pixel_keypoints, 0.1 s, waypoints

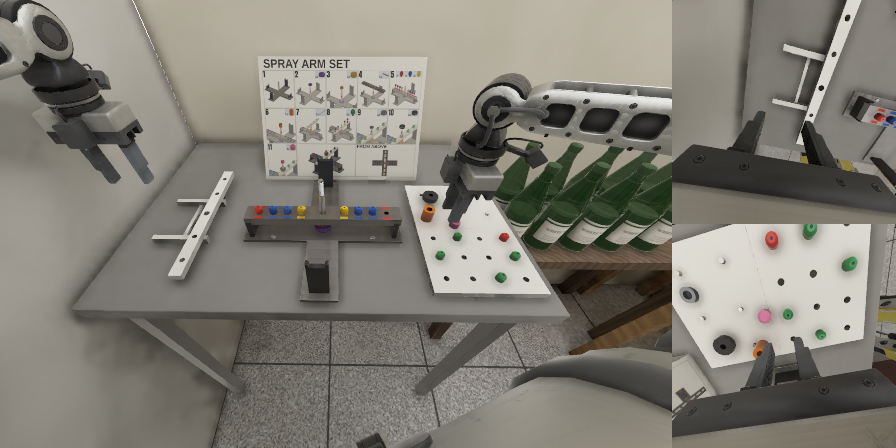R 232 -28 506, 0 69 72, -1 72 -69, 28. L -374 -88 457, 0 69 72, 100 0 -1, 52. Base. Head -20 46. Camera 418, 0 -69 -72

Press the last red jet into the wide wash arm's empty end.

R705430527665489522676515524 L245325500313426500274426500 B500500500 E502499
